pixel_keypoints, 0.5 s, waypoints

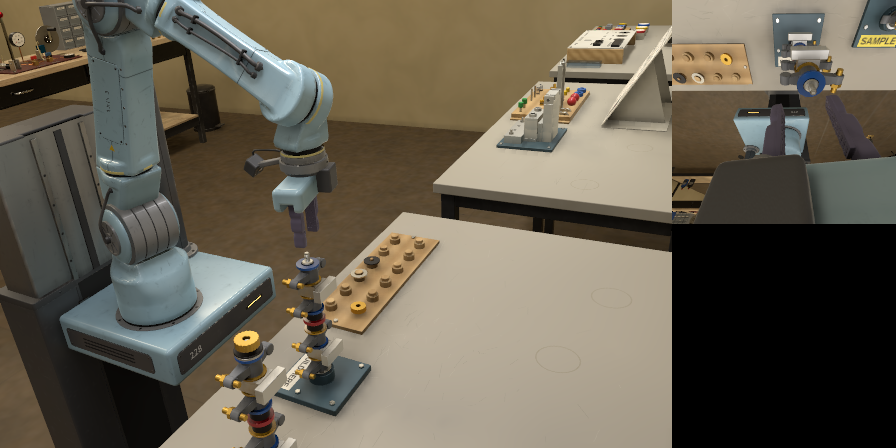R -37 1 925, 9 90 43, -30 43 -85, 42. Base. Camera 666, -9 -90 -43

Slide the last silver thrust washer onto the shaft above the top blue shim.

R483384611492476604489499607
